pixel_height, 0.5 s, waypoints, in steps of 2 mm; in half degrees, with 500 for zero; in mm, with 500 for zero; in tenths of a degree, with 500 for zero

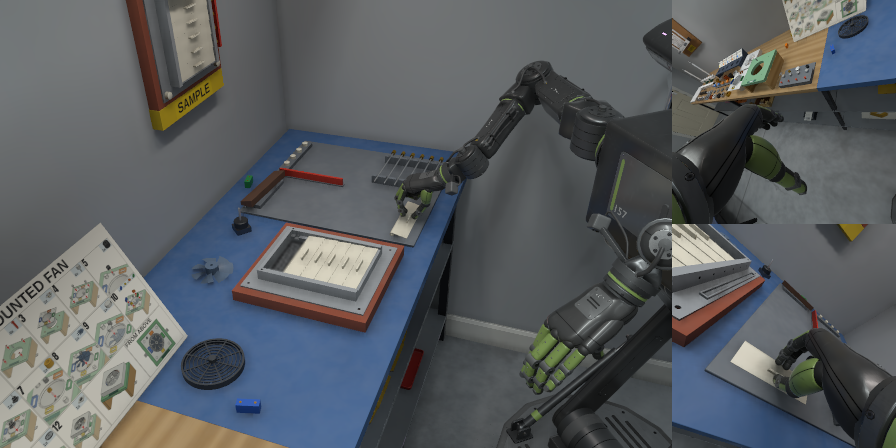R 163 905 1376, -20 98 9, -91 -22 36, 13, tips 15 33 125, 23 61 125, 7 61 125, -10 40 66, -21 39 59. L 306 684 636, 0 100 0, 95 0 32, 96, tips 15 12 123, 21 -106 124, 4 -106 125, -13 -107 122, -28 -104 102. Base. Camera 1744, -2 56 83, 100 3 0

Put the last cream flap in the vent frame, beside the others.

R408215414500500500501i500499500m500500500r500500500l500500500 L563362530 B500500500
